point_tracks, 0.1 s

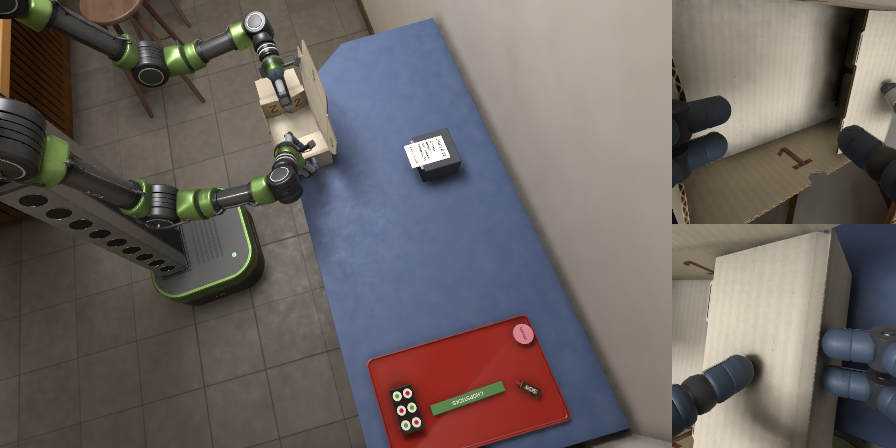R -86 -212 1226, 35 -24 91, 52 85 3, 35, tips 0 -25 129, 12 28 131, -12 28 131. L -150 -363 1261, 29 81 51, 18 47 -86, 61, tips 0 39 138, 12 -37 139, -12 -40 139. Base. Camera 1137, -9 -34 -93
0: (288.3, 155.9, 1.117)
1: (301.5, 144.3, 1.226)
2: (311.2, 160.2, 1.227)
3: (0.000, -0.025, 0.129)
4: (0.012, 0.028, 0.131)
5: (-0.012, 0.028, 0.131)
10: (272.2, 66.4, 1.200)
11: (287.6, 108.6, 1.226)
12: (285.5, 102.6, 1.296)
13: (0.000, 0.039, 0.138)
14: (0.012, -0.037, 0.139)
15: (-0.012, -0.040, 0.139)
base: (0.000, 0.000, 0.000)

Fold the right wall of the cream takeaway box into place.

0: (287.6, 153.0, 1.137)
1: (305.2, 146.6, 1.246)
2: (313.3, 161.7, 1.240)
3: (0.000, -0.025, 0.130)
4: (0.012, 0.027, 0.131)
5: (-0.012, 0.027, 0.131)
10: (274.1, 70.1, 1.219)
11: (288.4, 112.2, 1.233)
12: (285.9, 106.3, 1.318)
13: (0.000, 0.040, 0.138)
14: (0.012, -0.068, 0.139)
15: (-0.012, -0.041, 0.139)
